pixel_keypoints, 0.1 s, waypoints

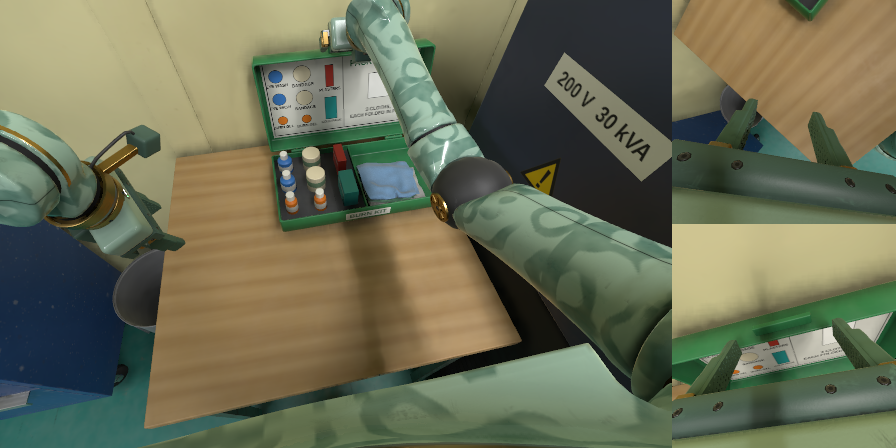R 31 -374 634, -14 -36 92, 99 -13 10, 105. L -255 2 449, 4 22 98, 62 76 -19, 60. Base. Head -11 56. Camera 617, 0 -56 -83

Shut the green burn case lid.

R524204513482227510540220511 L263466501 B500500500 E505499
